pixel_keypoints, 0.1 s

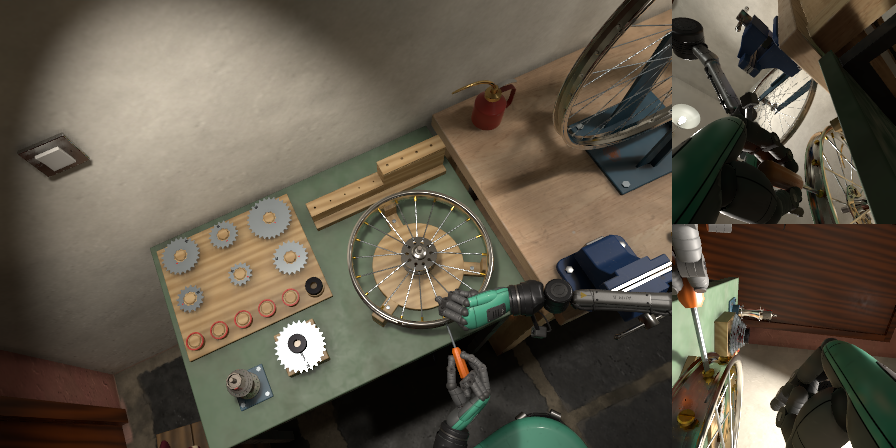R 218 157 1038, -71 -26 66, -67 56 -49, 0, tips 21 44 80, 18 46 124, 6 44 75, -10 40 66, -23 39 60. L 266 291 1074, -29 -93 22, -92 34 20, 11, tips 16 -32 124, 24 -58 125, 6 -58 125, -10 -43 56, -22 -41 51. Base. Camera 1181, -11 -39 -91

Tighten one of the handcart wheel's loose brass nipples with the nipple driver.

R655645500t500500500i500501500m500500500r500500501l500500500 L641784499618702495625698504t502480493i498512495m500509496r500500500l500500500 B500500500
